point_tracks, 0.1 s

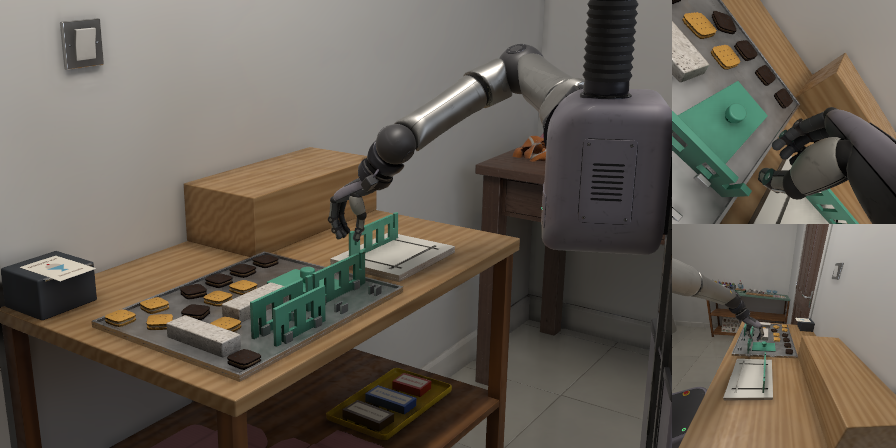R 23 18 1690, 3 96 28, -82 -14 56, 22, tips 12 22 104, 17 57 105, 3 57 105, -10 57 102. Base. Camera 1421, -1 -95 -30
0: (345.8, 169.8, 1.657)
1: (356.7, 234.6, 1.678)
2: (338.0, 231.3, 1.702)
3: (0.012, 0.022, 0.104)
4: (0.017, 0.057, 0.105)
5: (0.003, 0.057, 0.105)
6: (-0.010, 0.057, 0.102)
base: (0.000, 0.000, 0.000)

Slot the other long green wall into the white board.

0: (335.7, 181.1, 1.595)
1: (346.1, 248.2, 1.618)
2: (327.1, 243.9, 1.643)
3: (0.013, 0.022, 0.104)
6: (-0.011, 0.057, 0.102)
